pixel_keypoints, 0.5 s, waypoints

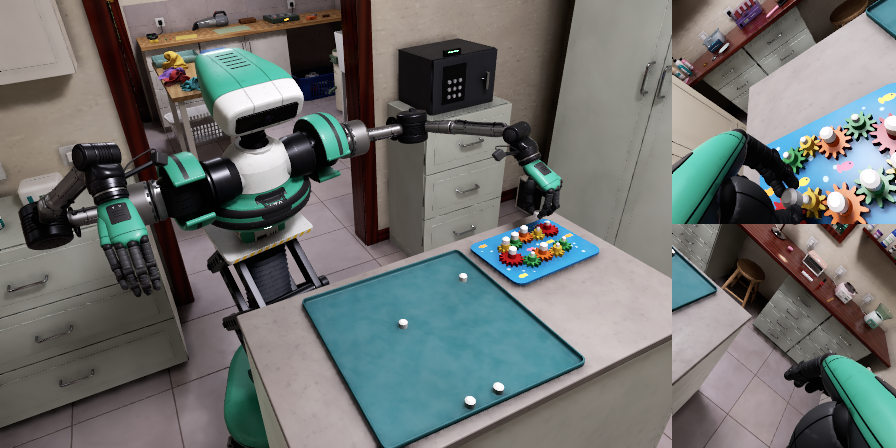R -354 84 901, 7 85 52, 50 43 -76, 96, tips 15 -12 123, 21 106 124, 4 106 125, -13 107 122, -28 104 102. L 550 -34 1313, 7 85 52, -62 -37 69, 13, tips 15 -31 124, 24 -58 126, 6 -59 125, -10 -42 58, -21 -41 53. Base. Camera 1665, -7 -85 -52

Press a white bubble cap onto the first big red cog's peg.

L718423520707480515715483523t501492498i499504499m500503499r500500500l500500500 B500500500
